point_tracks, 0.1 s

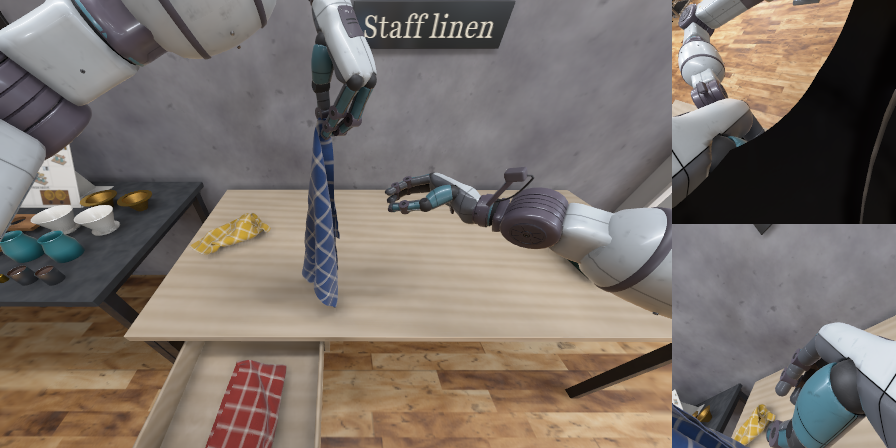R 140 -57 529, -94 19 27, 9 -64 77, 32, tips 21 32 154, 30 84 155, 6 84 155. L -12 -176 407, -25 59 77, -72 -64 27, 0, tips 20 -49 153, 30 -61 155, 10 -60 154. Base. Head 0 40. Camera 1459, 0 -76 -64
0: (449.3, 186.9, 0.497)
1: (395.7, 205.3, 0.509)
2: (393.1, 193.1, 0.549)
3: (0.021, 0.032, 0.154)
4: (0.030, 0.084, 0.155)
5: (0.006, 0.084, 0.155)
10: (347.2, 47.0, 0.315)
11: (324.4, 123.1, 0.410)
12: (332.1, 128.9, 0.404)
13: (0.020, -0.049, 0.153)
14: (0.030, -0.061, 0.155)
15: (0.010, -0.060, 0.154)
base: (0.000, 0.000, 0.000)
head: (0.001, 0.701)

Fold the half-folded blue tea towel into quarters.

0: (450.5, 195.0, 0.521)
1: (399.4, 212.4, 0.533)
2: (396.6, 200.1, 0.573)
3: (0.022, 0.032, 0.154)
5: (0.006, 0.084, 0.154)
10: (345.8, 66.1, 0.347)
11: (326.4, 134.4, 0.440)
12: (334.1, 139.5, 0.434)
13: (0.027, -0.089, 0.134)
14: (0.028, -0.035, 0.141)
15: (0.007, -0.048, 0.148)
head: (0.003, 0.700)
